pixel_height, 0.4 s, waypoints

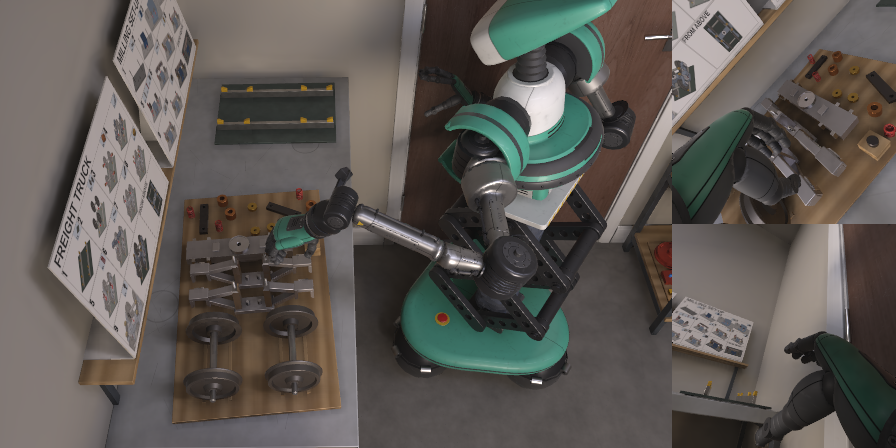R 245 1264 1420, -98 15 -14, -18 -95 24, 96, tips 15 -12 123, 21 106 124, 4 106 125, -13 107 122, -28 104 102. L -91 1138 801, 2 100 2, 97 -1 -24, 36, tips 14 -21 124, 21 -72 125, 4 -73 126, -12 -73 122, -28 -75 109. Base. Camera 1299, -1 79 61, 100 1 0

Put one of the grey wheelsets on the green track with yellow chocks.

R425094036t500500500i500500500m500500500r500500500l500500500 L290321150497474502501t500500500i500500500m500500499r500500500l500500500 B500500500
